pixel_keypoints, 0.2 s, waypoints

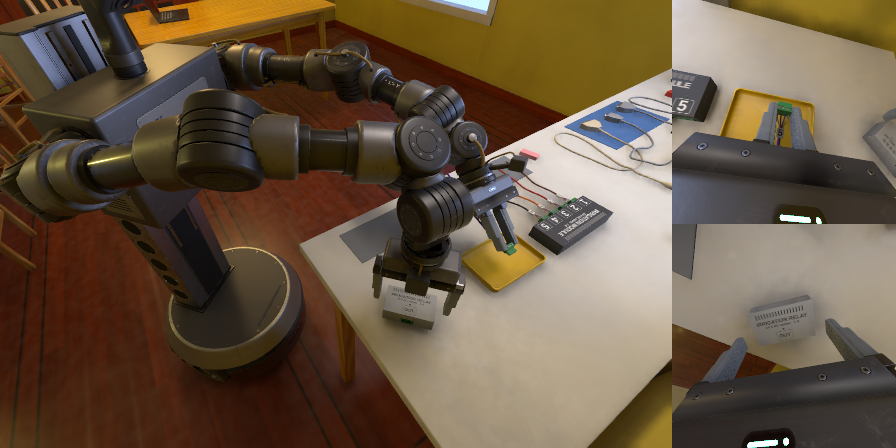R 132 130 561, 3 71 70, 95 19 -23, 110. L 329 35 623, 41 91 -1, -87 38 -31, 19. Camera 556, -5 -69 -72

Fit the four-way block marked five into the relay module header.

R584552520538603517610630517 L642441500664528505671522495
